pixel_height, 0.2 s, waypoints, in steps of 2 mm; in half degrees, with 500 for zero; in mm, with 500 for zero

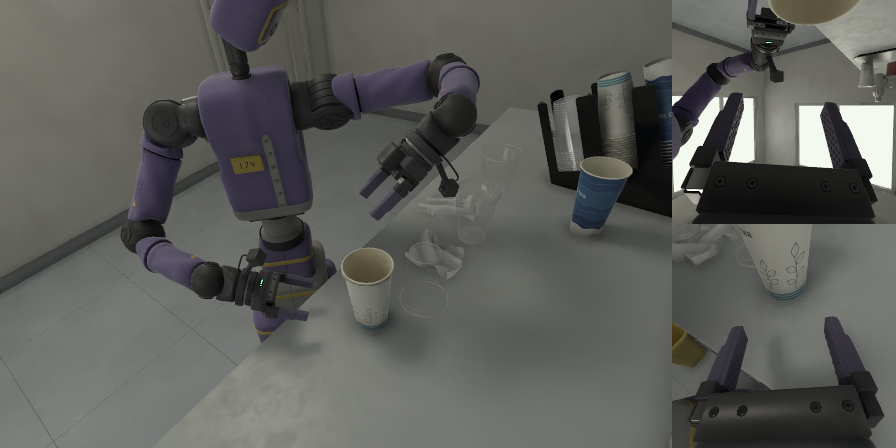R -119 551 510, 95 31 -6, -7 1 -100, 68. L 21 364 537, -74 65 -20, 17 -11 -98, 68. Camera 1385, -6 60 80, 99 11 0

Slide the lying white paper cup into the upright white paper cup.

done
